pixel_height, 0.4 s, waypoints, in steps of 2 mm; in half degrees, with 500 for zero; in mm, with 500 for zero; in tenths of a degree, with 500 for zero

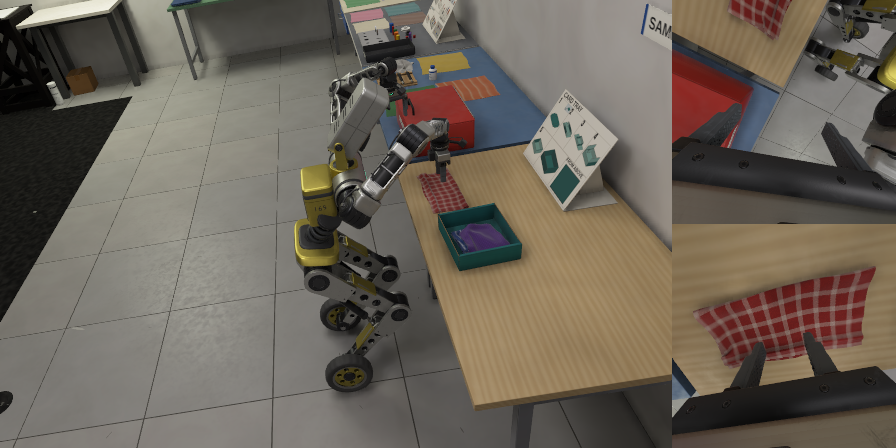R 241 1130 1757, 0 100 0, 11 0 -99, 52. L 82 965 1979, 0 100 0, -95 0 -31, 110. Base. Camera 2006, -9 59 80, 99 15 0

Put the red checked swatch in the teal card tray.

R441187408500500500500 L391116521 B500500500
